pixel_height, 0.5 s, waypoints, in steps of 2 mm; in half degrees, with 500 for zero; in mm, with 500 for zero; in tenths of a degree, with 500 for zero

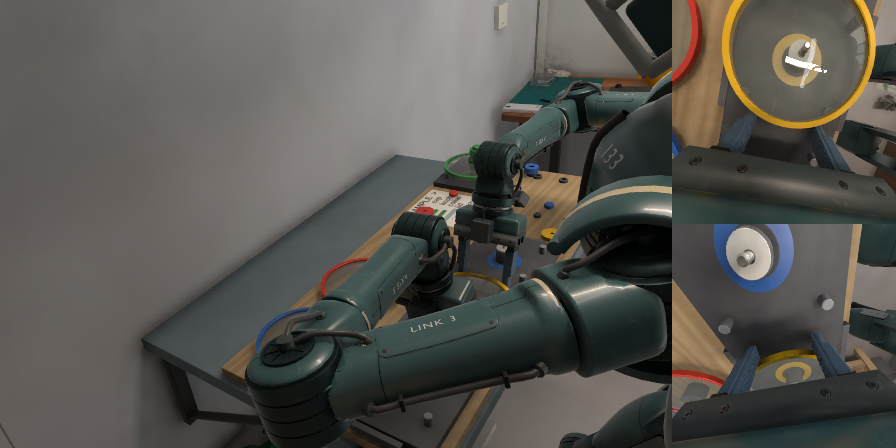R 195 574 798, -14 97 -21, 81 -1 -59, 69. L 99 573 663, 15 97 21, 82 0 -57, 69. Base. Camera 1478, -6 48 88, 99 12 0

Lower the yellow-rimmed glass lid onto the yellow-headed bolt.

R482277451499501502531 L442333452502502499531 B500500500
